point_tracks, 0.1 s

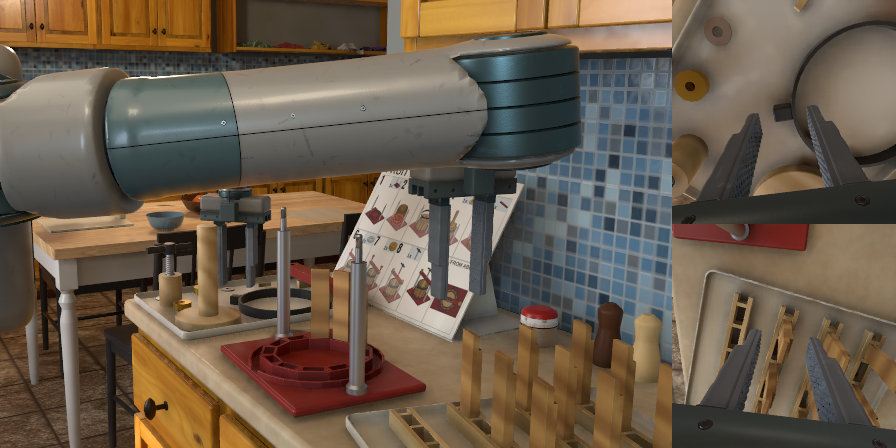R 155 79 1004, -1 98 19, 91 -7 41, 46. L -195 109 1554, -1 98 18, 97 5 -23, 46. Base. Camera 443, 1 -98 -18
0: (461.6, 191.3, 0.981)
1: (435.2, 287.8, 0.990)
2: (479.3, 282.6, 1.017)
10: (234.9, 218.3, 1.533)
11: (251.8, 279.7, 1.547)
12: (219.9, 277.4, 1.562)
base: (0.000, 0.000, 0.000)

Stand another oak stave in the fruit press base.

0: (477.1, 218.4, 0.965)
1: (448.5, 315.4, 0.977)
2: (496.5, 311.5, 0.996)
10: (235.0, 218.3, 1.533)
11: (251.8, 279.8, 1.547)
12: (220.0, 277.4, 1.562)
